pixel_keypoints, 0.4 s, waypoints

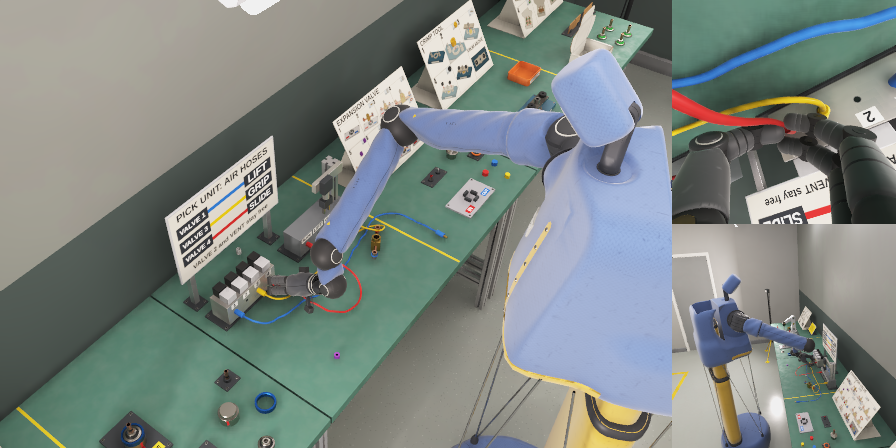R -177 180 2144, -64 4 77, -76 6 -64, 0, tips 0 -11 159, 15 9 161, -15 3 159. Camera 1699, 0 -70 -71

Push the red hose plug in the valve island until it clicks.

R465588500447585503435588497t500486499i500514499m500519502
